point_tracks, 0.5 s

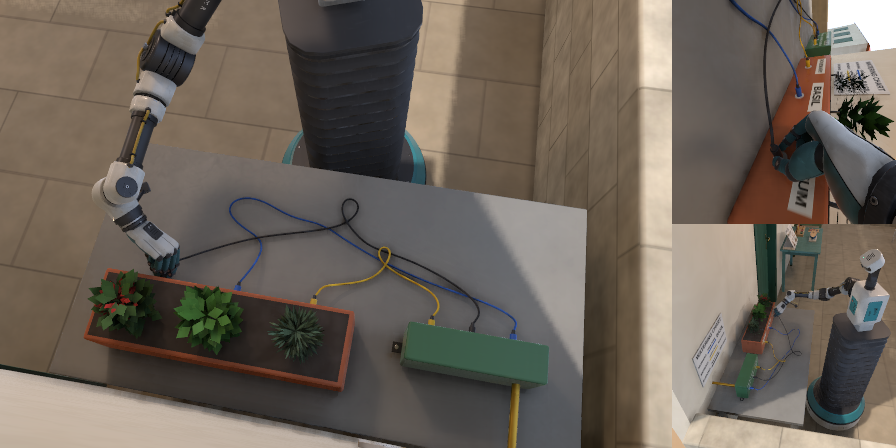R -405 118 1273, -13 87 47, 97 21 -12, 3, tips 16 34 124, 16 60 126, 7 45 63, -10 43 56, -22 42 51. Base. Camera 2075, -4 -36 -93
0: (160.5, 228.8, 1.216)
1: (157.3, 272.3, 1.274)
2: (166.4, 274.4, 1.272)
3: (0.016, 0.034, 0.124)
4: (0.016, 0.060, 0.126)
5: (0.007, 0.045, 0.063)
6: (-0.010, 0.043, 0.056)
7: (-0.022, 0.042, 0.051)
base: (0.000, 0.000, 0.000)

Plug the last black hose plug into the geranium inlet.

0: (160.7, 229.1, 1.217)
1: (156.1, 272.3, 1.275)
2: (167.9, 275.1, 1.271)
3: (0.016, 0.030, 0.124)
4: (0.015, 0.064, 0.126)
5: (0.007, 0.044, 0.068)
6: (-0.010, 0.040, 0.060)
7: (-0.022, 0.040, 0.054)
